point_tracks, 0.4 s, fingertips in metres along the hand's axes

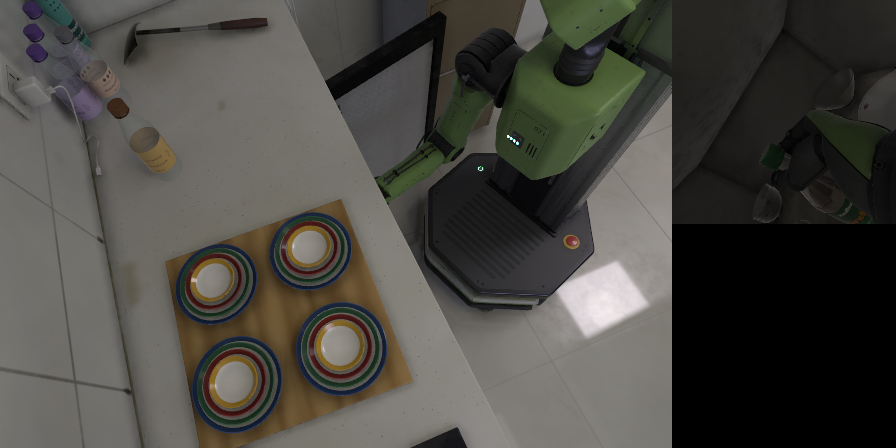R -51 88 1130, -22 90 -39, -96 -12 27, 14, tips 15 26 125, 24 55 126, 6 55 126, -10 40 66. Base. Camera 1254, -11 -41 -90
0: (325.3, 215.4, 1.176)
1: (320.6, 260.5, 1.125)
2: (307.5, 258.5, 1.134)
3 thumb: (0.015, 0.026, 0.125)
4 index: (0.024, 0.055, 0.126)
5 middle: (0.006, 0.055, 0.126)
6 ring: (-0.010, 0.040, 0.066)
base: (0.000, 0.000, 0.000)

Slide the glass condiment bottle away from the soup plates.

0: (325.3, 215.6, 1.176)
1: (317.9, 260.2, 1.127)
2: (310.1, 259.1, 1.133)
3 thumb: (0.017, 0.052, 0.116)
4 index: (0.021, 0.042, 0.121)
5 middle: (0.005, 0.045, 0.120)
6 ring: (-0.010, 0.040, 0.064)
